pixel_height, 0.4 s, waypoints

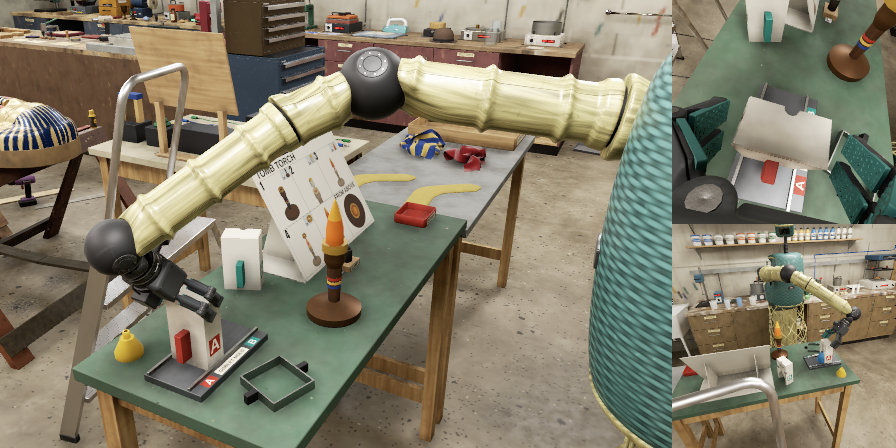R -265 583 937, 29 77 57, 89 0 -45, 110. Camera 733, 0 41 91, 100 -1 0

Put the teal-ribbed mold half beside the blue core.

R190273190501500500500
